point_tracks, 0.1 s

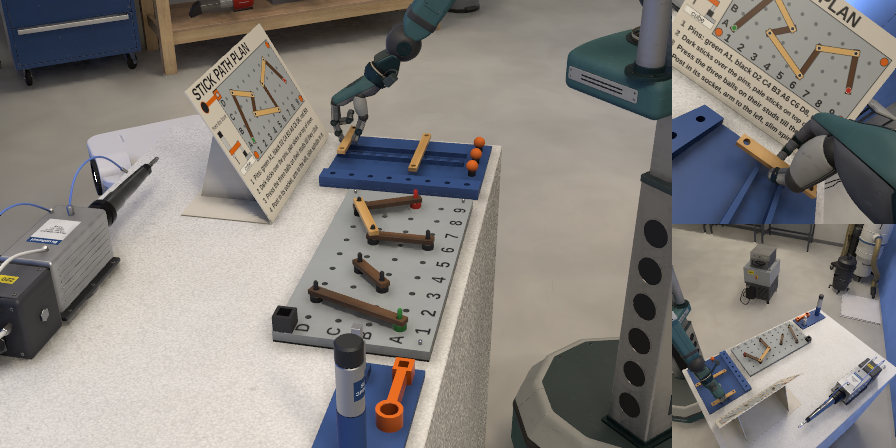R 26 -192 2031, -1 94 34, -97 -10 24, 5, tips 15 32 124, 16 60 125, 7 44 67. Base. Camera 1774, -4 -87 -49
0: (347.9, 81.3, 1.990)
1: (352.5, 135.9, 2.028)
2: (341.4, 135.0, 2.034)
3: (0.015, 0.032, 0.124)
4: (0.016, 0.060, 0.125)
5: (0.007, 0.044, 0.067)
base: (0.000, 0.000, 0.000)

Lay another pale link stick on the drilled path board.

0: (350.9, 67.5, 1.960)
1: (355.0, 123.0, 1.999)
2: (345.9, 122.5, 2.004)
3: (0.016, 0.042, 0.121)
4: (0.017, 0.050, 0.122)
5: (0.007, 0.044, 0.064)
